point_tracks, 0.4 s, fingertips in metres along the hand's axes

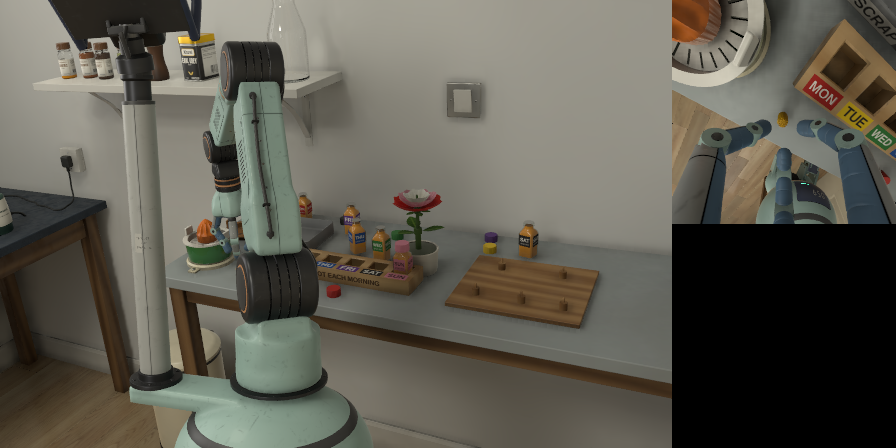R -231 58 1610, 8 93 37, 92 8 -39, 34, tips 0 -25 147, 21 13 146, -22 13 147. Base. Camera 702, -7 -93 -37
0: (229.7, 199.4, 1.566)
1: (226.6, 246.4, 1.621)
2: (246.3, 248.6, 1.599)
3 thumb: (0.000, -0.025, 0.147)
4 index: (0.021, 0.013, 0.146)
5 middle: (-0.022, 0.013, 0.147)
base: (0.000, 0.000, 0.000)

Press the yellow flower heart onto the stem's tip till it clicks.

0: (229.9, 203.7, 1.567)
1: (226.7, 250.4, 1.622)
2: (246.4, 252.7, 1.601)
5 middle: (-0.022, 0.012, 0.147)
